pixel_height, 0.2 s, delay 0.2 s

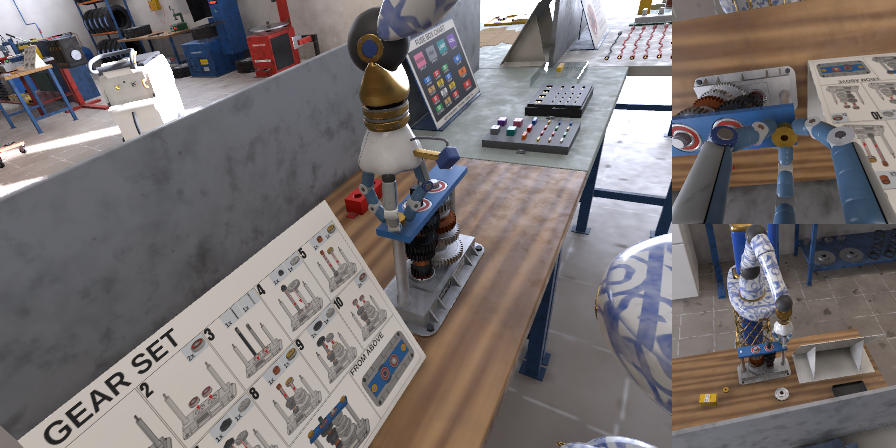R 36 341 526, 0 100 0, -95 0 -31, 23, tips 0 -18 146, 16 9 146, -18 13 145. Base. Camera 555, -9 54 84, 99 17 0

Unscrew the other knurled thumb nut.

R396215214500393500485t501516492i479490489m515487491 B500500500
